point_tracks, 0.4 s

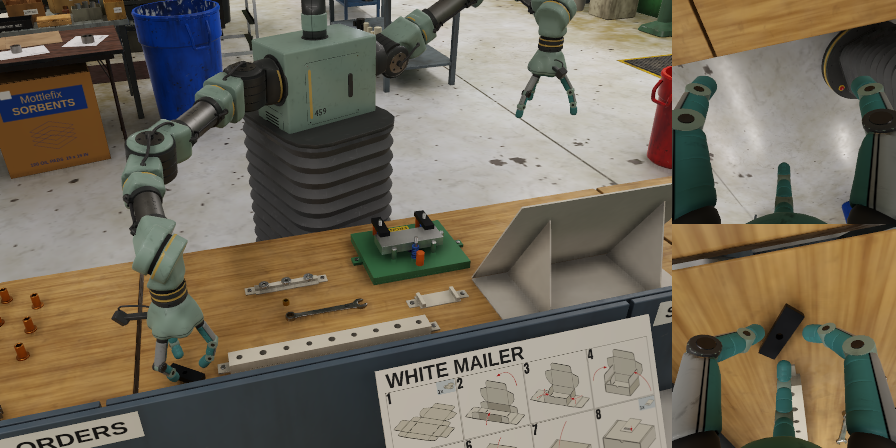R -273 250 1062, 3 85 52, 41 -49 77, 47, tips 0 -32 147, 27 16 147, -27 16 147. L 542 -312 1553, 3 85 52, -83 31 -46, 142, tips 0 82 147, 71 -41 147, -71 -41 147. Base. Camera 788, -3 -86 -52
0: (172.3, 309.6, 0.999)
1: (172.6, 373.7, 1.036)
2: (195.1, 348.9, 1.088)
3: (0.000, -0.032, 0.147)
4: (0.027, 0.016, 0.147)
5: (-0.027, 0.016, 0.147)
10: (547.0, 59.8, 1.491)
11: (518.9, 111.8, 1.515)
12: (559.8, 98.6, 1.590)
13: (0.000, 0.082, 0.147)
14: (0.071, -0.041, 0.147)
15: (-0.071, -0.041, 0.147)
base: (0.000, 0.000, 0.000)

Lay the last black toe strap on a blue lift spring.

0: (174.0, 317.2, 1.008)
1: (174.2, 380.6, 1.045)
2: (196.7, 355.5, 1.096)
4: (0.027, 0.016, 0.146)
5: (-0.027, 0.016, 0.146)
10: (547.0, 59.8, 1.490)
11: (518.9, 111.9, 1.515)
12: (559.8, 98.6, 1.590)
